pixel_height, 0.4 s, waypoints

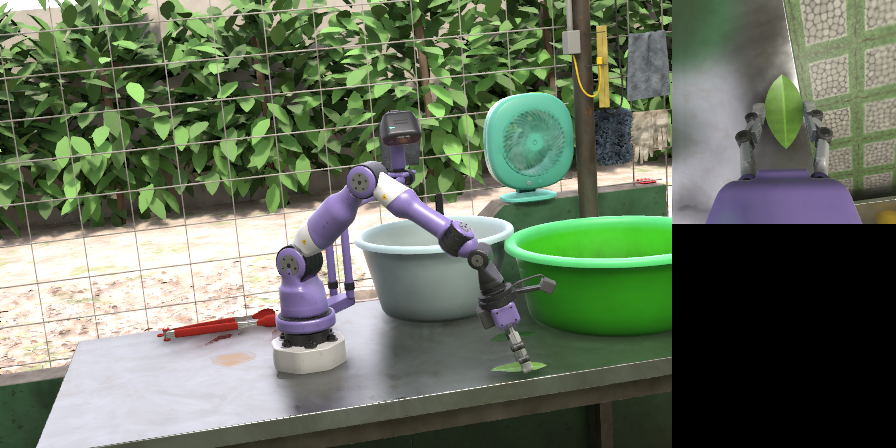R 286 548 1512, 30 95 0, 0 0 -100, 46. Camera 575, -2 17 98, 100 9 0

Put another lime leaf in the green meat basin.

R529282147500483499499
